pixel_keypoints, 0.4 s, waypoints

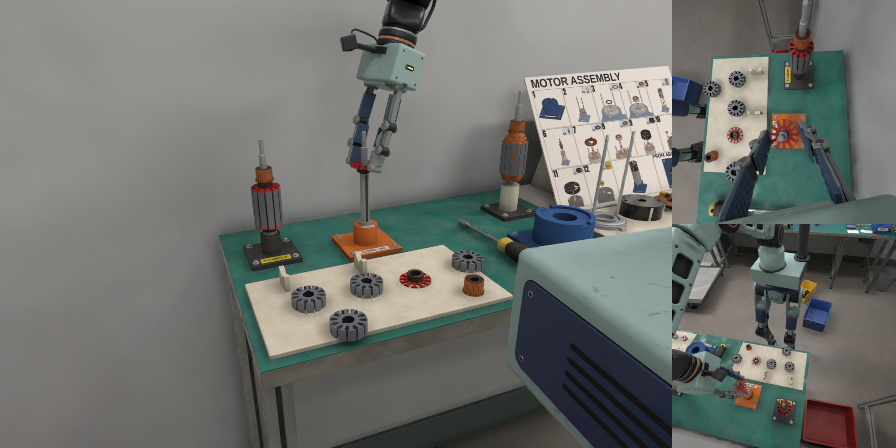R 52 -117 797, -25 95 19, -56 -30 77, 47. Base. Camera 362, -4 -92 -38

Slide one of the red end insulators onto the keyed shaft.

R547306507539414512519404502 B500500500
